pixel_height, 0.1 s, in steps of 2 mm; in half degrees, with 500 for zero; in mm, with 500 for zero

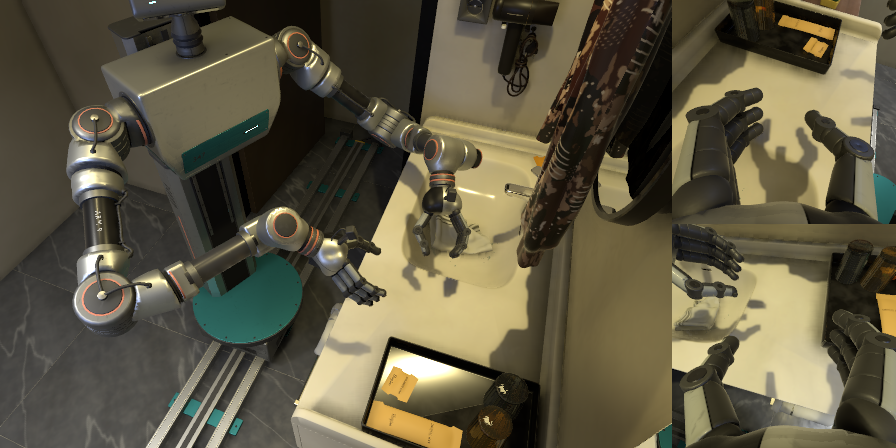R 72 815 597, 83 56 -7, -9 0 -100, 105, tips 0 -62 145, 23 61 147, 0 61 147, -23 61 147. L 234 844 682, -5 59 -81, -100 0 6, 47, tips 0 33 145, 23 -32 146, 0 -32 147, -23 -32 147. Camera 1793, -1 74 67, 100 1 0

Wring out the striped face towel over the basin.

R389255489500489500501t500500500i500500500m500500500r500499500 L449230474500489500499t500500499i500500500m500500500r500500499
